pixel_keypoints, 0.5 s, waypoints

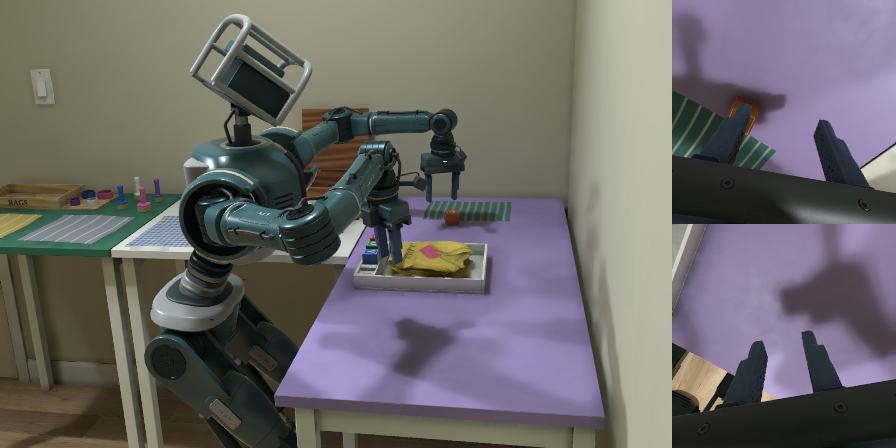R 110 61 1623, 15 91 38, 55 24 -80, 35. L 290 -77 2201, 2 94 35, -98 9 -20, 62. Base. Camera 1497, -5 -95 -31

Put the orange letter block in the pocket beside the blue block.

R545462500 L615403530601465532629464523 B500500500
